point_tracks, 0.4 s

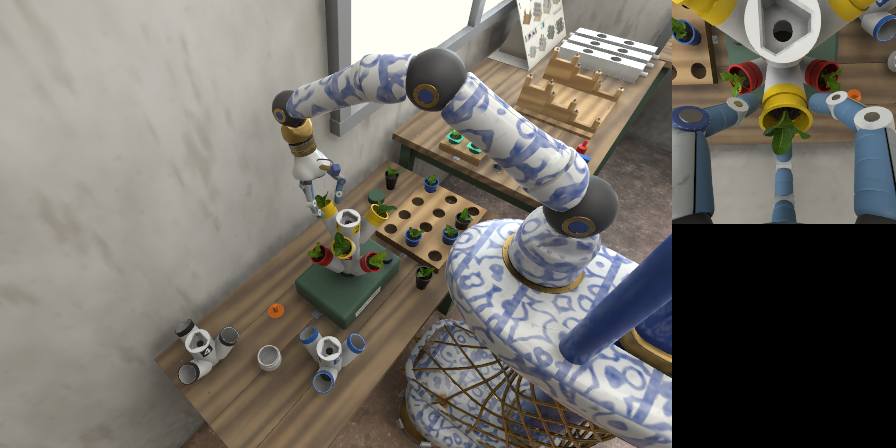R -31 -50 953, 27 78 57, -93 37 -6, 54, tips 0 -35 146, 30 18 147, -30 17 146. Base. Camera 980, -3 -64 -77
0: (307.7, 161.1, 0.885)
1: (336.3, 197.5, 0.955)
2: (308.9, 208.2, 0.951)
3: (0.000, -0.035, 0.146)
4: (0.030, 0.018, 0.147)
5: (-0.030, 0.017, 0.146)
base: (0.000, 0.000, 0.000)

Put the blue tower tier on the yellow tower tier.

0: (305.1, 156.1, 0.878)
1: (334.5, 193.0, 0.948)
2: (306.2, 204.0, 0.944)
3: (0.000, -0.036, 0.146)
4: (0.031, 0.018, 0.147)
5: (-0.031, 0.018, 0.146)
